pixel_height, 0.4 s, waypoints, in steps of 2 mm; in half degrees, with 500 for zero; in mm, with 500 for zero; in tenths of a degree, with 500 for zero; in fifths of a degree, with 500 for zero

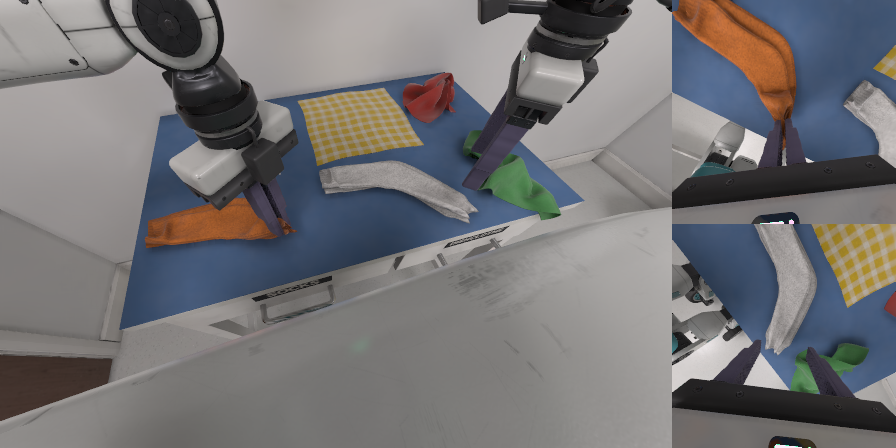R 241 275 294, -1 100 0, 44 0 90, 84. L -92 314 195, 8 99 -6, 56 0 83, 7. Base. Head -19 58. Camera 1137, 0 85 53, 100 0 0

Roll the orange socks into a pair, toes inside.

R476162431 L273220411485500477499 B500500500
